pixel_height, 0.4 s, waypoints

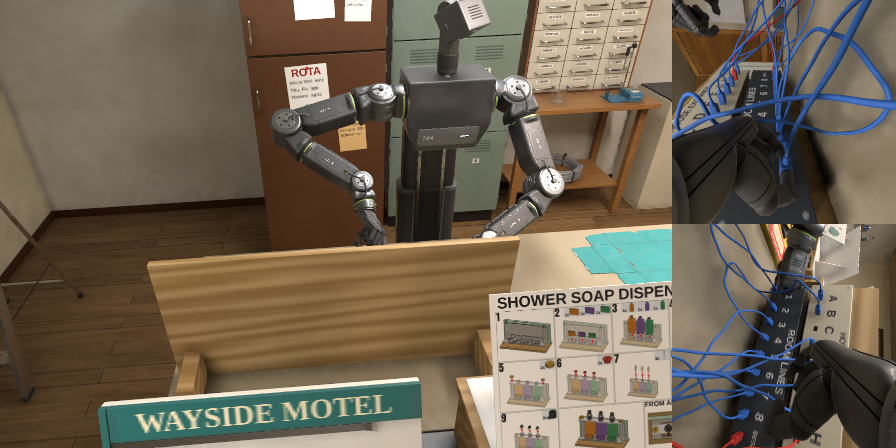R 53 835 1138, -44 68 -59, 81 1 -59, 16, tips 14 19 90, 14 60 91, 5 37 62, -9 34 55, -18 33 50. L 294 945 1032, -1 65 -76, 96 22 17, 3, tips 13 -27 91, 16 -49 93, 6 -38 53, -8 -37 46, -18 -36 42. Base. Camera 1019, -2 54 84, 100 4 0

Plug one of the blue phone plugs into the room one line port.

R365252184500500500499t500500500i500500500m500500500r500500500l500500500 L457307074498497502497t503488494i501513492m500501500r500500500l500500500 B500500500
